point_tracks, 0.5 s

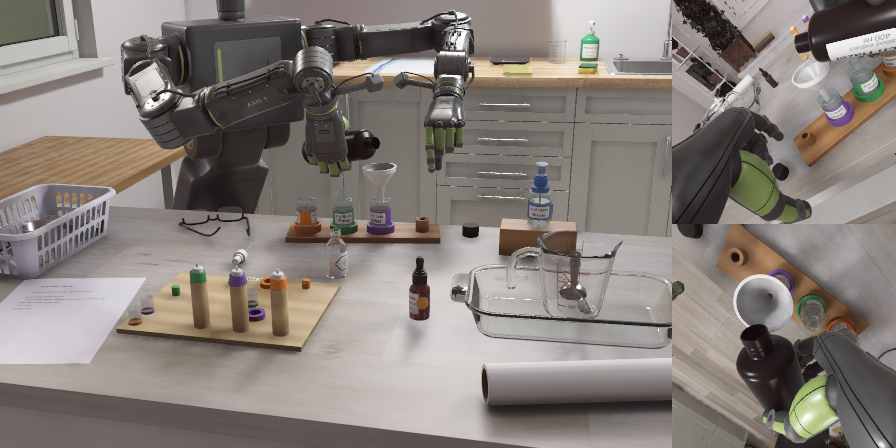R 15 -149 1520, 19 2 98, 1 100 -3, 48, tips 16 16 124, 22 79 125, 4 80 126, -13 76 122, -28 72 109. L 194 -116 1547, -2 99 12, 25 -11 96, 53, tips 15 0 124, 15 -93 125, 6 -43 74, -10 -40 66, -21 -40 59. Base. Camera 512, -3 -95 -32
0: (330.4, 137.6, 1.402)
1: (342.5, 128.1, 1.521)
2: (342.8, 163.3, 1.519)
3: (0.016, 0.016, 0.124)
4: (0.022, 0.079, 0.125)
5: (0.004, 0.080, 0.126)
6: (-0.013, 0.076, 0.122)
7: (-0.028, 0.072, 0.109)
10: (436.0, 102.2, 1.532)
11: (436.1, 163.2, 1.582)
12: (431.5, 164.7, 1.512)
13: (0.015, 0.000, 0.124)
14: (0.015, -0.093, 0.125)
15: (0.006, -0.043, 0.074)
16: (-0.010, -0.040, 0.066)
17: (-0.021, -0.040, 0.059)
base: (0.000, 0.000, 0.000)

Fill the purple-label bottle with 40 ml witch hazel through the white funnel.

0: (331.0, 138.0, 1.401)
1: (342.9, 131.4, 1.519)
2: (342.8, 159.2, 1.519)
3: (0.021, 0.068, 0.103)
4: (0.021, 0.049, 0.117)
5: (0.005, 0.061, 0.121)
6: (-0.012, 0.070, 0.121)
10: (435.9, 102.1, 1.533)
11: (436.1, 163.1, 1.582)
12: (431.4, 164.7, 1.512)
